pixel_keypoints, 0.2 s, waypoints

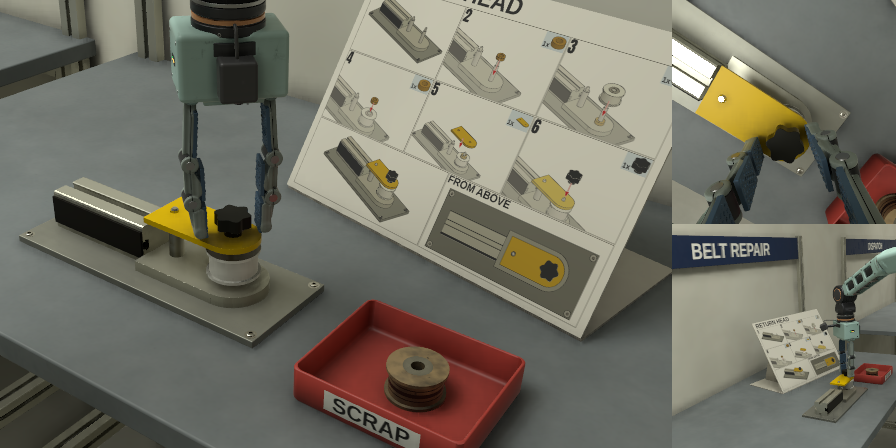R -100 -13 840, -4 87 49, 96 -10 26, 48. Camera 504, 5 -87 -49

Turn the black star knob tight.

R393301500360483500430473500
